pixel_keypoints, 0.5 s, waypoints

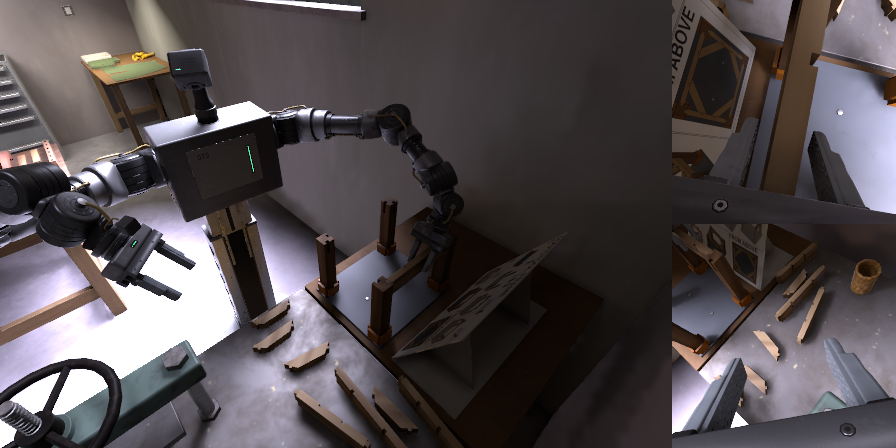R -306 108 659, 71 55 44, -1 63 -78, 70. L 255 122 1033, -34 89 31, -65 -46 61, 45. Base. Camera 1801, -4 -78 -63

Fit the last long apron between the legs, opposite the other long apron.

R286532500 L574437431556497395578503414 B500500500
